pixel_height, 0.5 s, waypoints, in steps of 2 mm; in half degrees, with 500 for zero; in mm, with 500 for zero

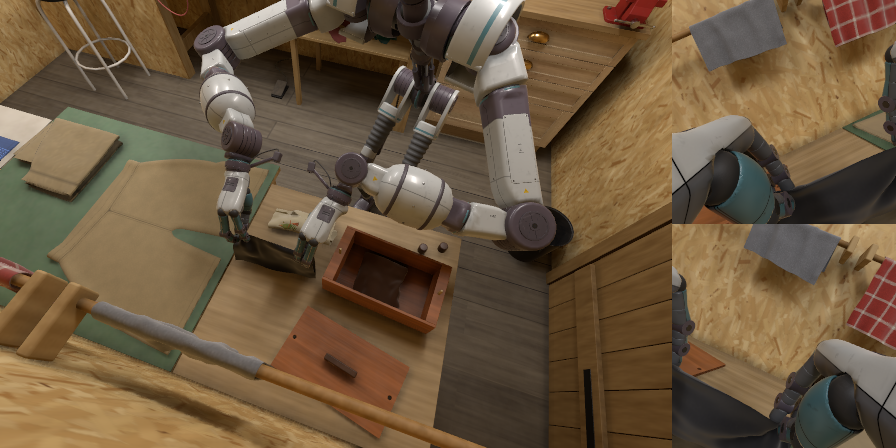R -237 776 392, 5 89 -45, -29 -42 -86, 0, tips 17 55 150, 32 63 154, 5 70 154. L -67 778 335, -30 90 -32, 28 41 87, 0, tips 22 -54 151, 30 -72 154, 6 -68 152. Camera 1690, 2 88 48, 100 -2 0

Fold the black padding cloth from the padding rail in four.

R228242477498500501500t508527487i496480490m501490495 L294264475498500501500t503474487i499521491m501505498
